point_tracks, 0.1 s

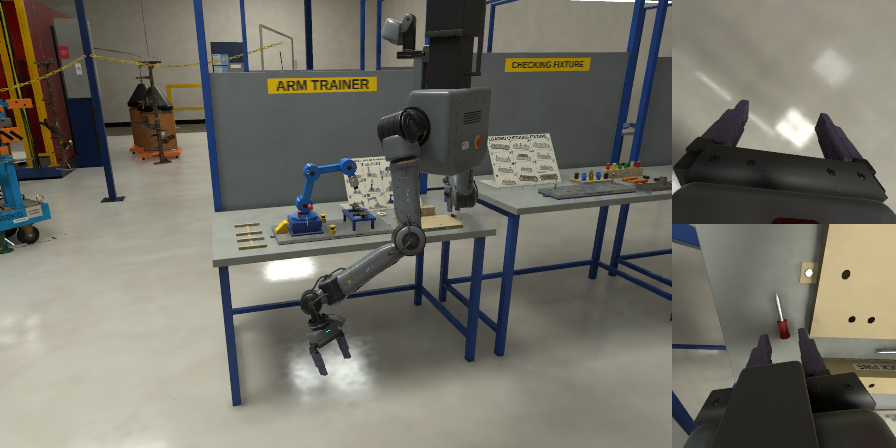R 597 -77 2313, 3 96 28, -88 16 -45, 40. L -3 438 1438, 36 93 5, -70 31 -64, 94. Base. Camera 1456, -2 -95 -31
0: (453.6, 184.6, 2.280)
1: (457.1, 207.0, 2.327)
2: (448.0, 208.7, 2.300)
10: (320.2, 326.8, 1.432)
11: (321.0, 371.1, 1.401)
12: (346.5, 353.0, 1.474)
base: (0.000, 0.000, 0.000)

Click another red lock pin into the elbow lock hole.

0: (453.6, 185.0, 2.280)
1: (457.1, 207.4, 2.327)
2: (448.0, 209.1, 2.300)
